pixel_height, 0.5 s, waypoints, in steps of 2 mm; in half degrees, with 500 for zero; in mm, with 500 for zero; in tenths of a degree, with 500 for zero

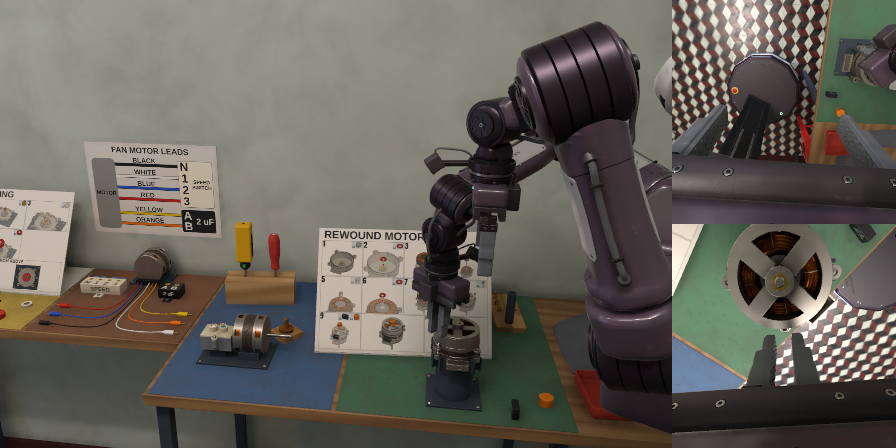R 207 626 1093, 0 100 0, 61 0 -79, 15. L 235 380 901, 0 100 0, 19 0 98, 110. Base. Camera 1606, 0 35 94, 100 0 0

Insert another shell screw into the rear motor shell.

R464299507500505500503 L483252613 B500500500
